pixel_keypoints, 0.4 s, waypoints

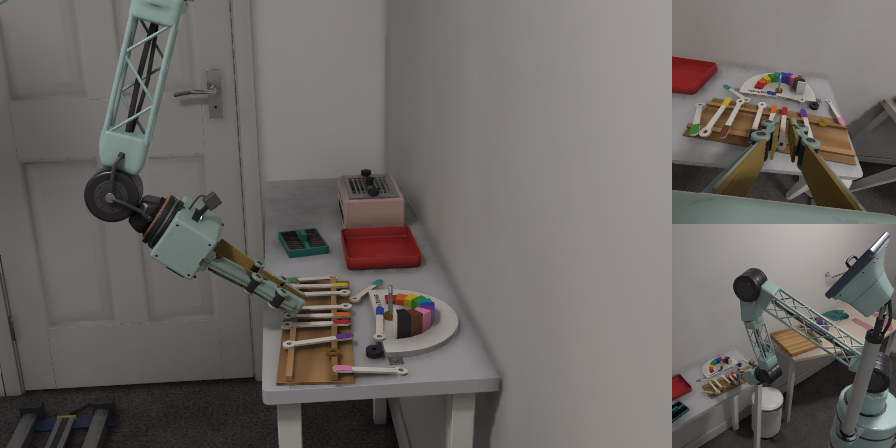R -80 128 1324, 81 53 24, 5 34 -94, 17. Base. Camera 649, -2 -94 -35

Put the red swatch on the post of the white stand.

R400575505458622506457637506 B500500500
